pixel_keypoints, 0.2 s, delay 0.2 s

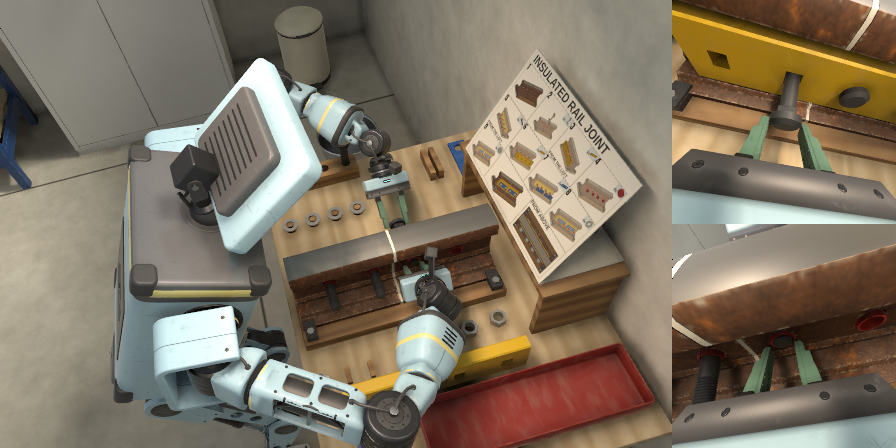R 190 108 1426, -12 -27 96, 97 -25 5, 30. L 154 -7 1520, 26 96 6, -96 26 -7, 41. Base. Camera 1316, -12 -60 -79

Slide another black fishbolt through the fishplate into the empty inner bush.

R590593500567569500587561500 L549431488551502492569495491 B500500500
